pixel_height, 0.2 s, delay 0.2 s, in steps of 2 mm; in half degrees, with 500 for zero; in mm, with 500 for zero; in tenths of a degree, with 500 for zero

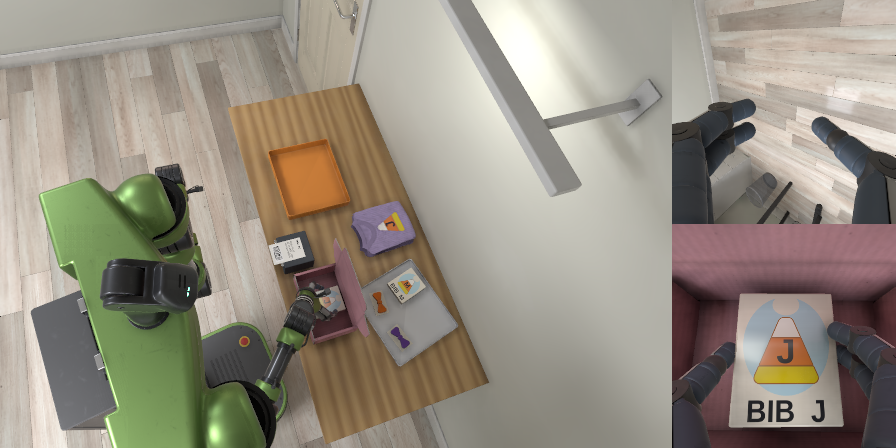R 143 1516 392, 57 80 20, 39 -5 -92, 81, tips 0 -50 146, 12 46 147, -12 51 147. L -395 1492 776, -15 82 55, 21 57 -79, 50, tips 0 34 145, 12 -33 147, -12 -33 147. Base. Camera 2368, 11 91 41, 99 -12 0

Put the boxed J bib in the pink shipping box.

R325302412500500500485t500508500i500497500m500488500 L180190438500500500501t500500500i500500500m500500500 B500500500
